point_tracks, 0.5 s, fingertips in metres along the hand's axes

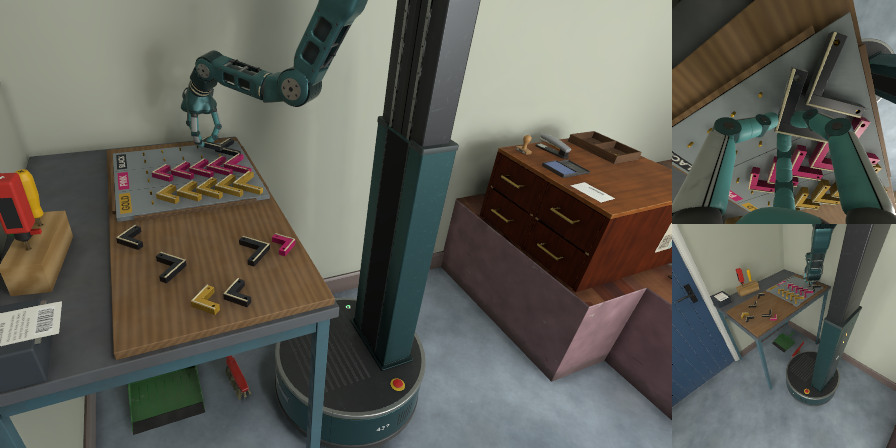R -400 -251 1349, -6 84 55, 80 36 -47, 16, tips 0 -16 151, 15 8 152, -14 8 151. Base. Camera 1487, 6 -83 -55
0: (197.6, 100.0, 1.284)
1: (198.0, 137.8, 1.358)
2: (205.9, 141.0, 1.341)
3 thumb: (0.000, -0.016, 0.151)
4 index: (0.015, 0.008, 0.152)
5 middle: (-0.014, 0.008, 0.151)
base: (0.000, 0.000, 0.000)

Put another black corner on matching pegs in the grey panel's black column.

0: (197.7, 102.9, 1.290)
1: (199.7, 141.0, 1.360)
2: (204.3, 143.0, 1.350)
3 thumb: (0.000, 0.002, 0.142)
4 index: (-0.008, -0.005, 0.137)
5 middle: (0.007, -0.004, 0.137)
